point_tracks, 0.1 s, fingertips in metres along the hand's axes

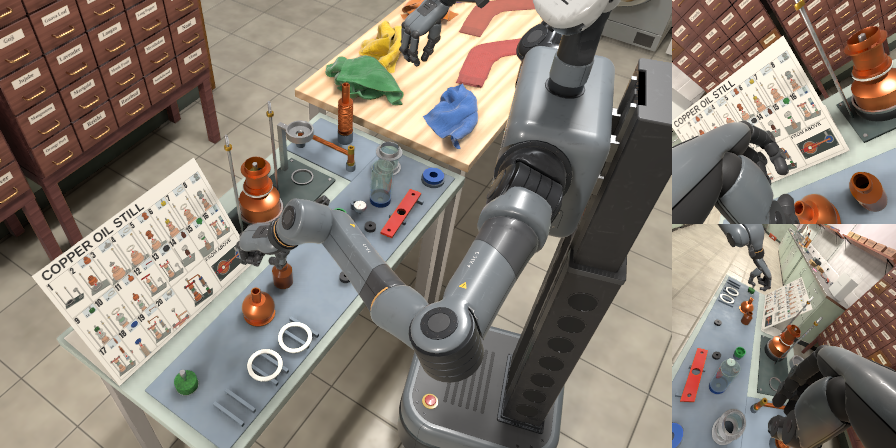R 202 -401 1486, 0 67 74, -87 36 -33, 9, tips 17 34 123, 25 60 124, 6 59 125, -13 40 67. L -149 76 1280, -2 65 76, 92 31 -23, 11, tips 17 -27 108, 26 -64 109, 6 -44 75, -13 -40 67. Base. Camera 1956, 0 -67 -74
0: (424.4, 10.4, 1.397)
1: (423.9, 54.8, 1.491)
2: (413.9, 58.1, 1.481)
3 thumb: (0.017, 0.034, 0.123)
4 index: (0.025, 0.060, 0.124)
5 middle: (0.006, 0.059, 0.125)
6 ring: (-0.013, 0.040, 0.067)
10: (258.9, 222.0, 1.188)
11: (269.6, 261.9, 1.276)
12: (256.3, 257.2, 1.283)
13 thumb: (0.017, -0.027, 0.108)
14 index: (0.026, -0.064, 0.109)
15 middle: (0.006, -0.044, 0.075)
16 ring: (-0.013, -0.040, 0.067)
base: (0.000, 0.000, 0.000)

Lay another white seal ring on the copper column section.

0: (424.4, 10.4, 1.397)
1: (423.9, 54.7, 1.491)
2: (413.9, 58.1, 1.481)
3 thumb: (0.017, 0.033, 0.123)
4 index: (0.025, 0.060, 0.125)
6 ring: (-0.013, 0.040, 0.066)
10: (252.9, 247.0, 1.175)
11: (264.2, 285.6, 1.263)
12: (251.5, 281.4, 1.269)
13 thumb: (0.017, -0.028, 0.108)
14 index: (0.026, -0.063, 0.109)
15 middle: (0.006, -0.045, 0.075)
16 ring: (-0.013, -0.040, 0.068)
